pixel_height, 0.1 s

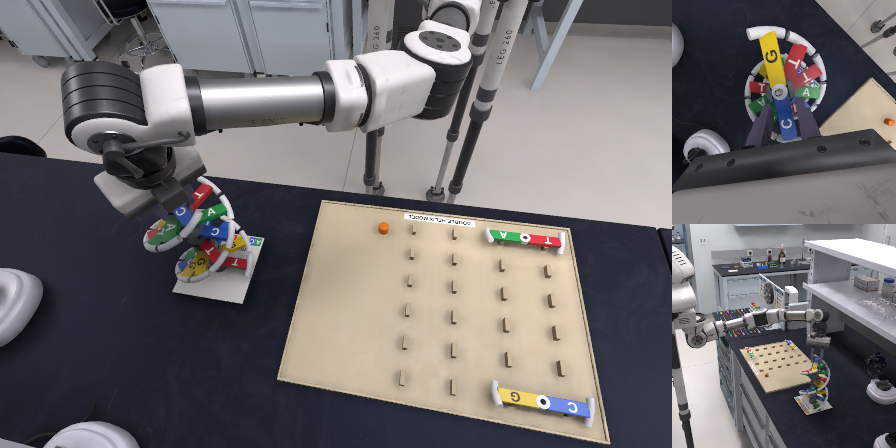R -264 413 306, -22 95 23, 74 0 68, 32. Base. Camera 668, -5 84 53, 100 6 0

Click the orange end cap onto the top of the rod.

R174203258 B500500500
